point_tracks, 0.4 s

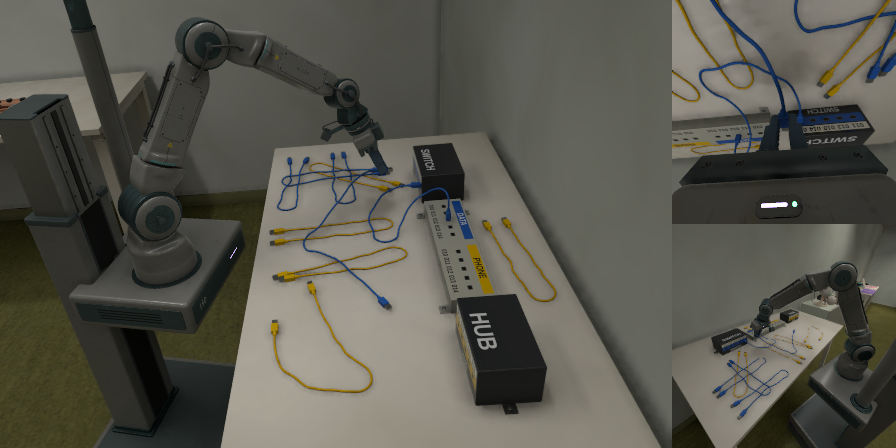R 119 -148 1502, 48 75 46, 2 -53 85, 13. Base. Camera 816, -8 -84 -54
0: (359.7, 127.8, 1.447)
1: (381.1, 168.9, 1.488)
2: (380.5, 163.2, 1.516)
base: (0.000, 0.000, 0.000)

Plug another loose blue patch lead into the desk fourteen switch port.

0: (379.8, 130.6, 1.516)
1: (399.7, 168.5, 1.563)
2: (399.1, 165.1, 1.580)
